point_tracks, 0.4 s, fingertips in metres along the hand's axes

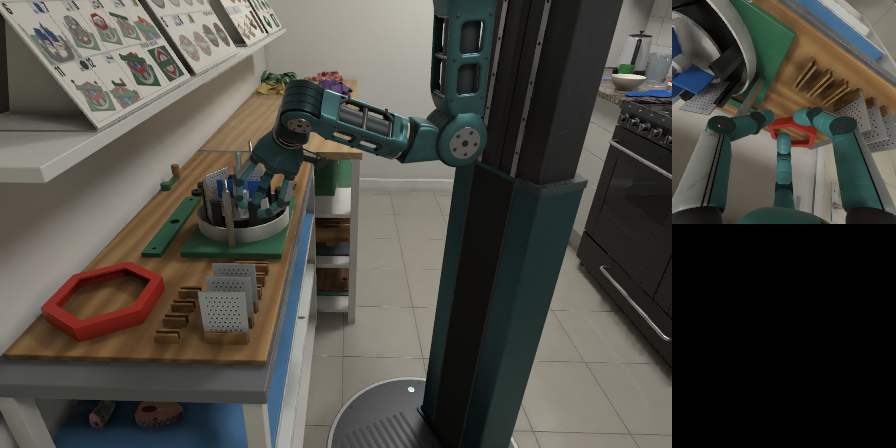R -156 -40 846, -47 76 44, -5 48 -88, 27, tips 0 -22 152, 19 11 152, -19 11 153. Base. Camera 527, 0 -88 -47
0: (279.7, 150.3, 0.793)
1: (256.4, 197.1, 0.867)
2: (251.2, 207.8, 0.825)
3 thumb: (0.000, -0.022, 0.152)
4 index: (0.019, 0.011, 0.152)
5 middle: (-0.019, 0.011, 0.153)
base: (0.000, 0.000, 0.000)

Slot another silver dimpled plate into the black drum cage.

0: (269.2, 177.5, 0.720)
1: (247.3, 227.8, 0.794)
2: (241.6, 241.2, 0.752)
3 thumb: (0.000, -0.022, 0.153)
4 index: (0.020, 0.012, 0.152)
5 middle: (-0.019, 0.011, 0.152)
